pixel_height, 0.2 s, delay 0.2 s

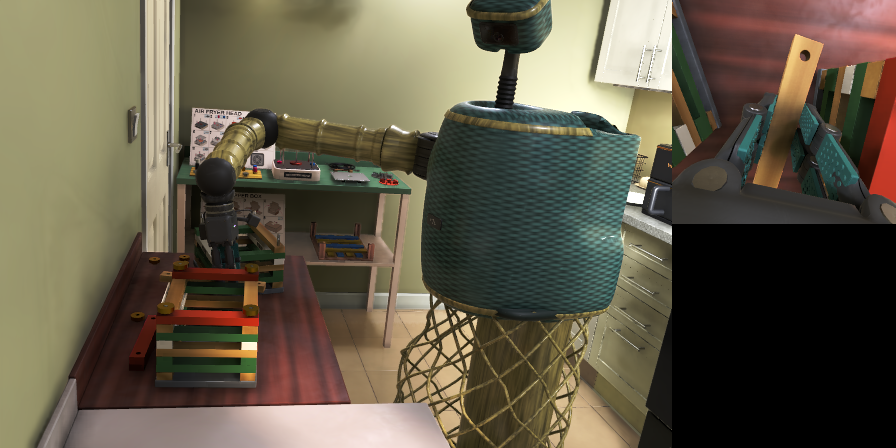R -202 527 1269, 17 98 -8, -7 -7 -100, 27. Base. Camera 626, 2 29 96, 100 -9 0

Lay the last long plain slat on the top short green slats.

R224245163500534499473 B500500500
